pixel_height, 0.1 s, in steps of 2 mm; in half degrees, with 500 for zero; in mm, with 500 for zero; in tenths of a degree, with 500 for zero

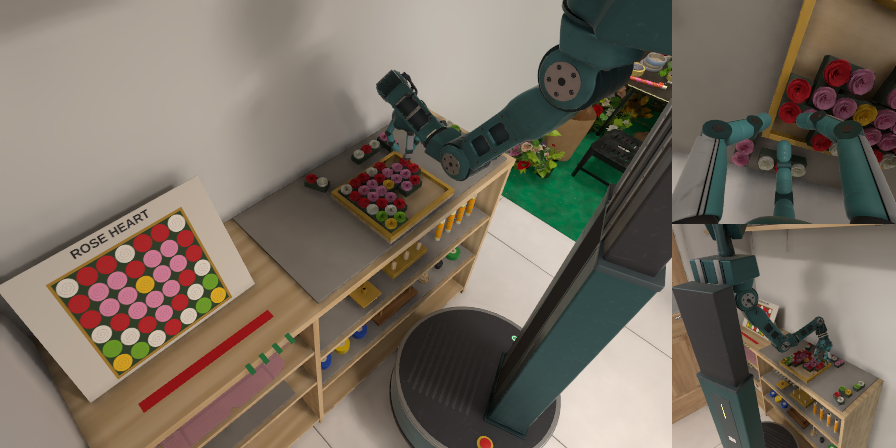R 200 885 1051, 0 100 0, -85 0 -52, 35, tips 0 -26 152, 22 13 152, -22 13 152. Base. Camera 1731, 0 76 65, 100 0 0

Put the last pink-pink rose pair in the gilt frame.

R399137428500481500501t500500499i500500499m499500500 B500500500
